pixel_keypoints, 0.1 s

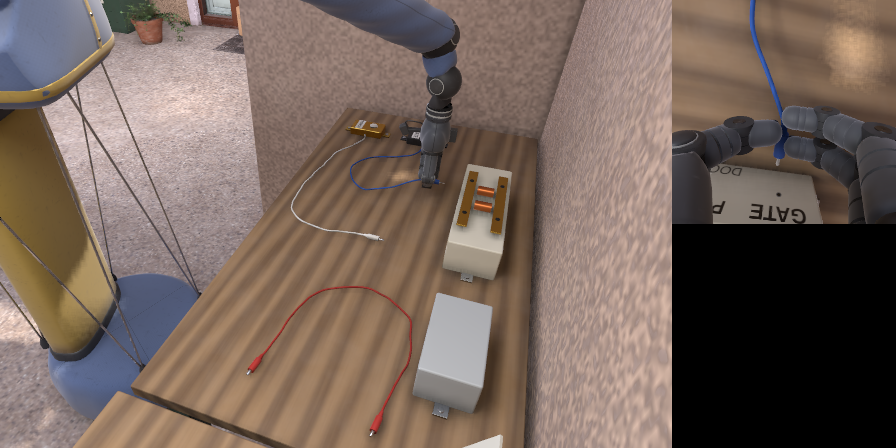R 234 -111 1188, -1 77 64, 23 -62 75, 0, tips 0 -13 158, 15 7 159, -15 11 160. Camera 707, 1 -77 -63

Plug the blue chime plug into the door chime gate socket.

R600374502593437504593433499t500511494i500493496m500489495
